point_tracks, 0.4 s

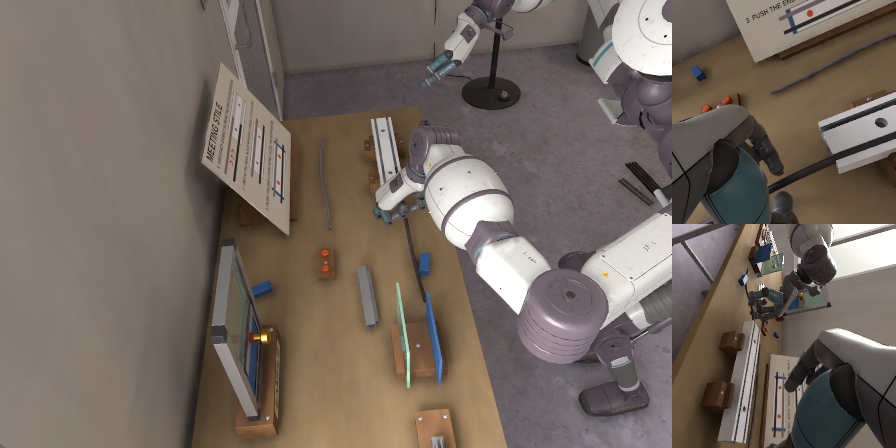R 247 -394 1502, -62 47 63, -32 59 -75, 47, tips 22 11 154, 22 104 155, 9 55 93. L 169 -20 1375, 35 52 78, 92 -37 -16, 11, tips 24 -36 133, 26 -80 135, 9 -54 93. Base. Camera 1024, -10 -69 -71
0: (462.3, 44.5, 1.426)
1: (430.3, 69.7, 1.527)
2: (425.4, 79.6, 1.477)
3: (0.022, 0.011, 0.154)
4: (0.022, 0.104, 0.155)
5: (0.009, 0.055, 0.093)
10: (391.3, 186.6, 1.281)
11: (410.5, 212.3, 1.372)
12: (398.7, 216.9, 1.377)
13: (0.024, -0.036, 0.133)
14: (0.026, -0.080, 0.135)
15: (0.009, -0.054, 0.093)
base: (0.000, 0.000, 0.000)

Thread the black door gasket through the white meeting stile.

0: (462.4, 44.5, 1.426)
1: (430.4, 69.7, 1.527)
2: (425.4, 79.7, 1.476)
10: (395.9, 210.5, 1.254)
11: (414.0, 229.9, 1.353)
12: (401.8, 234.5, 1.359)
13: (0.024, -0.036, 0.134)
14: (0.025, -0.081, 0.135)
